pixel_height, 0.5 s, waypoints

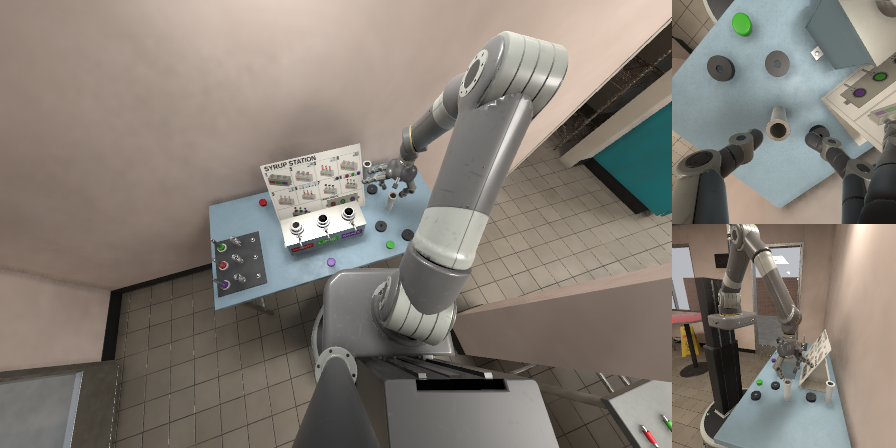R 245 792 565, -3 100 1, -88 -3 47, 56, tips 0 -40 175, 30 125 157, 0 39 178, -30 124 157. Base. Head 0 63. Camera 944, 0 89 45, 100 0 0

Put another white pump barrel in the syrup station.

R394189139501501500501t500500500i500500500m500500500r500499501 B500500500
